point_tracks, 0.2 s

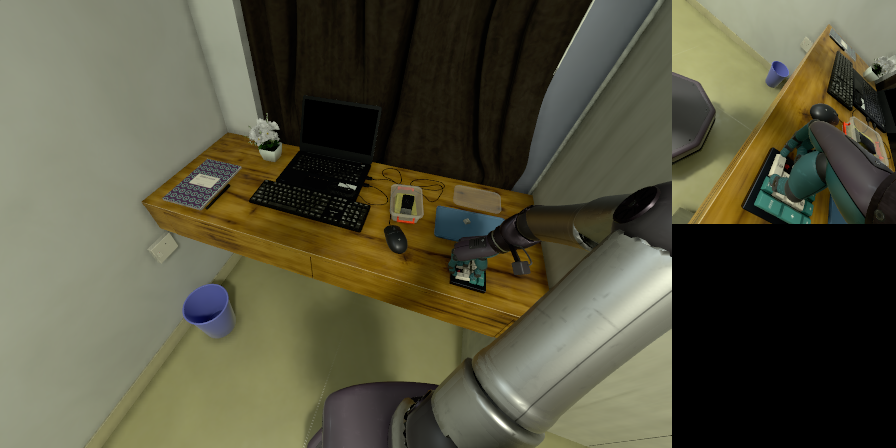R 351 138 760, 14 71 69, -93 -15 34, 18, tips 15 23 124, 15 67 125, 7 45 67, -10 41 59, -22 41 53. Base. Camera 694, 0 -68 -74
0: (470.5, 244.5, 0.677)
1: (469.5, 274.4, 0.754)
2: (454.7, 271.6, 0.767)
3: (0.015, 0.023, 0.124)
4: (0.015, 0.067, 0.125)
5: (0.007, 0.045, 0.067)
6: (-0.010, 0.041, 0.059)
7: (-0.022, 0.041, 0.053)
base: (0.000, 0.000, 0.000)

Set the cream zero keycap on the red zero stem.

0: (470.6, 244.6, 0.677)
1: (470.1, 274.6, 0.753)
2: (454.1, 271.5, 0.767)
3: (0.015, 0.020, 0.124)
4: (0.015, 0.070, 0.125)
7: (-0.021, 0.041, 0.053)
